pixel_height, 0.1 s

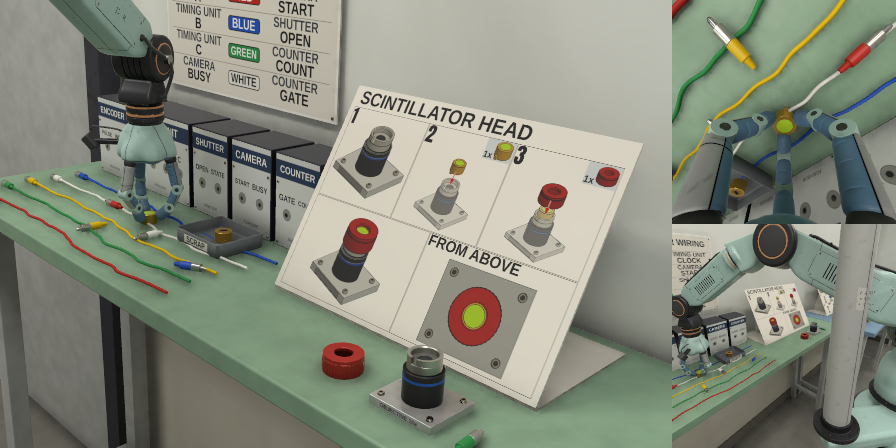R -293 438 1307, 0 100 0, 51 0 86, 24, tips 0 -20 147, 18 11 146, -16 9 147. Base. Camera 460, 1 33 95, 100 -4 0

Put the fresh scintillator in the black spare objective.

R148210021500500500484t500513494i484490491m518490490 B500500500
